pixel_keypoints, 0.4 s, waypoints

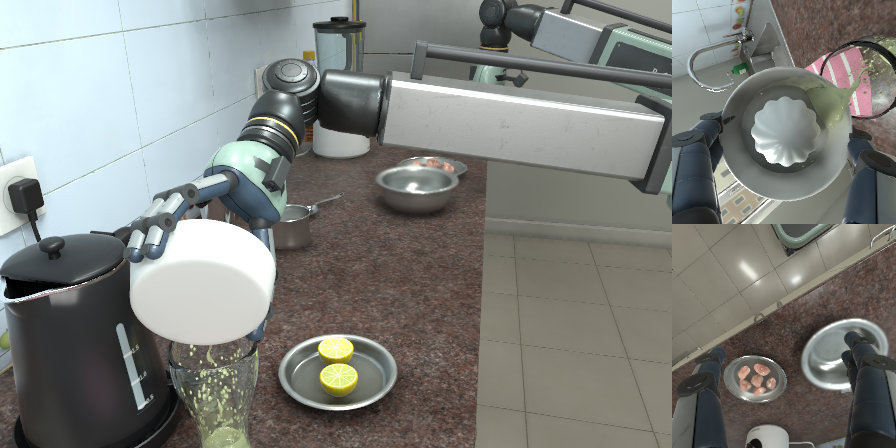R 326 -211 1243, -1 90 43, -66 31 -68, 126, tips 0 -75 146, 12 74 147, -12 74 147. L -113 51 477, -27 79 -56, 55 60 58, 115, tips 0 72 145, 12 -61 148, -12 -60 148. Camera 1382, -2 -92 -40

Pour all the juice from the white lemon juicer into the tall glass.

R652275500 L422445557411631494320490562t500480505i500521502m500522502
